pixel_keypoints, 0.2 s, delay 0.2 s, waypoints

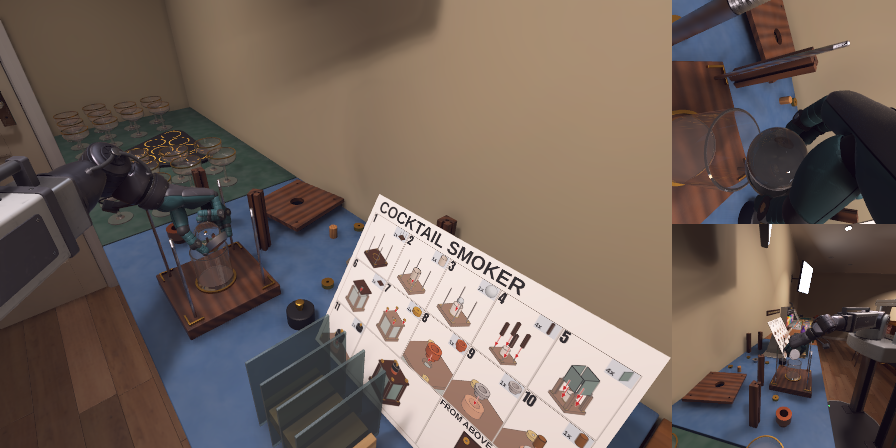R -235 29 762, 47 83 28, 46 -51 73, 46, tips 16 14 122, 24 77 123, 7 73 123, -8 29 64, -17 31 56. Base. Camera 1457, -2 -83 -56

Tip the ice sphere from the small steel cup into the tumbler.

R336448527368529512386508498t502524494i498486498m500489497r500499499l500500501 B500500500
